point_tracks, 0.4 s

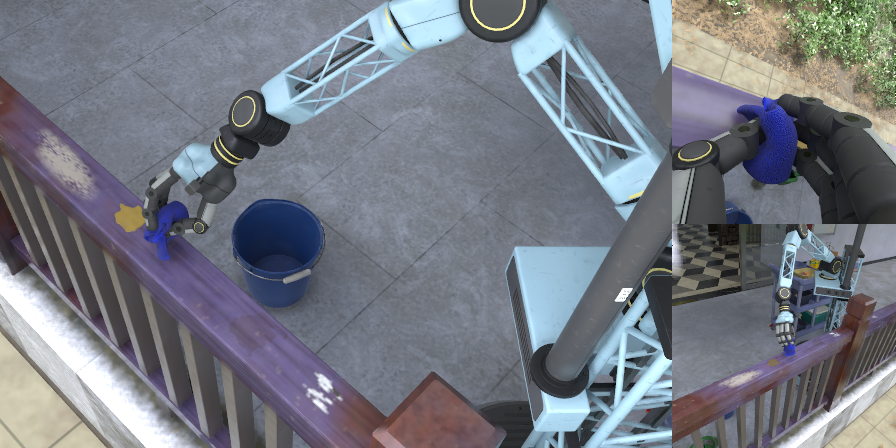R -323 -13 1497, -69 61 38, -69 -71 -12, 18, tips 0 -26 175, 30 2 177, 0 16 179, -30 6 178. Camera 2263, 6 -59 -81
0: (202.1, 175.2, 1.451)
1: (169.1, 223.3, 1.500)
2: (154.3, 208.7, 1.495)
3: (0.000, -0.026, 0.175)
4: (0.030, 0.002, 0.177)
5: (0.000, 0.016, 0.179)
6: (-0.030, 0.006, 0.178)

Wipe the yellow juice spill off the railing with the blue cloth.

0: (186.1, 180.3, 1.507)
1: (150.8, 222.6, 1.554)
2: (142.2, 213.9, 1.551)
3: (0.000, -0.011, 0.170)
4: (0.030, -0.004, 0.174)
5: (0.000, 0.005, 0.175)
6: (-0.030, -0.002, 0.174)
